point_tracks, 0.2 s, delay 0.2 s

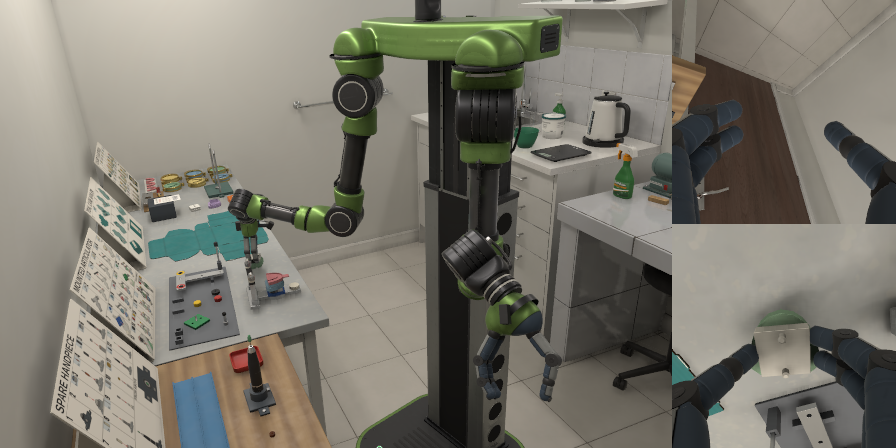R -285 111 1904, 8 91 40, 2 40 -92, 41, tips 0 -29 145, 12 27 147, -12 32 147. L 290 264 869, -1 97 -24, 79 -14 -60, 67, tips 0 42 145, 12 -42 147, -12 -41 147. Base. Camera 1705, -8 -91 -40
0: (248.3, 223.3, 1.856)
1: (254.2, 250.8, 1.932)
2: (252.1, 258.7, 1.876)
3: (0.000, -0.029, 0.145)
4: (0.012, 0.027, 0.147)
5: (-0.012, 0.032, 0.147)
10: (512.0, 312.8, 0.899)
11: (545.0, 390.1, 0.843)
12: (491.2, 387.9, 0.895)
13: (0.000, 0.042, 0.145)
14: (0.012, -0.042, 0.147)
15: (-0.012, -0.041, 0.147)
base: (0.000, 0.000, 0.000)

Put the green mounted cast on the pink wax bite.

0: (255.9, 217.4, 1.754)
1: (260.7, 247.7, 1.823)
2: (260.8, 253.8, 1.781)
3: (0.000, -0.011, 0.139)
4: (0.012, 0.013, 0.143)
5: (-0.012, 0.017, 0.143)
10: (512.6, 313.1, 0.898)
11: (545.7, 390.4, 0.843)
12: (491.5, 388.1, 0.895)
15: (-0.012, -0.042, 0.147)
